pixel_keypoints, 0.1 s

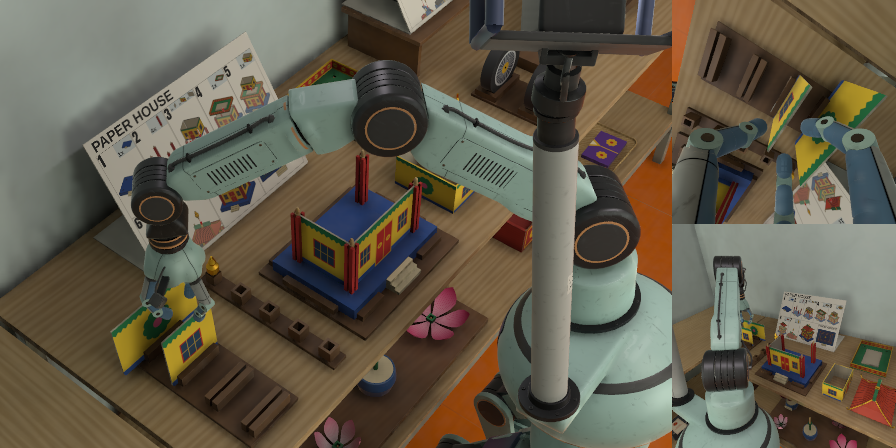R -242 131 1573, 4 71 71, -79 -41 46, 42, tips 0 -29 147, 25 14 146, -25 15 146. Base. Camera 1394, 0 -69 -72

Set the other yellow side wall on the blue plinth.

R336552505362641504333613505t500500500i500500500m500500500 B500500500
